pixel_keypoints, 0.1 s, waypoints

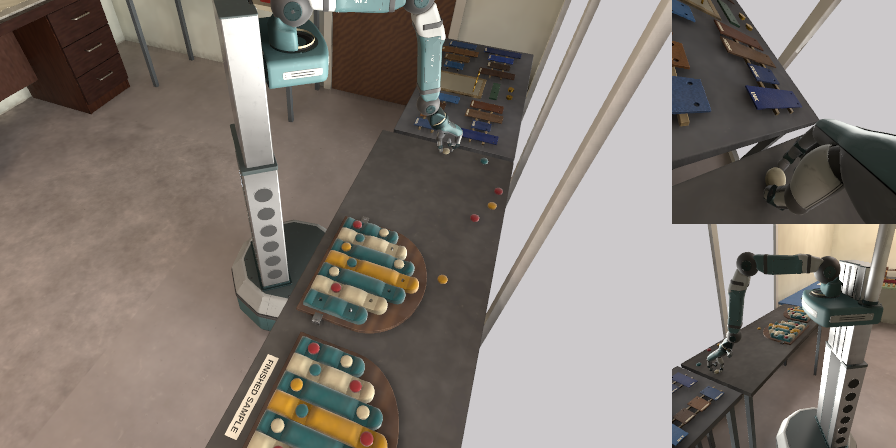R 414 -282 1588, -2 67 74, 99 -6 9, 13, tips 15 27 124, 15 67 125, 7 44 72. Base. Camera 997, 2 -67 -74

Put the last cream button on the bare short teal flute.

R616344497606385498612385497t500503499i500498500m500500498 B500500500
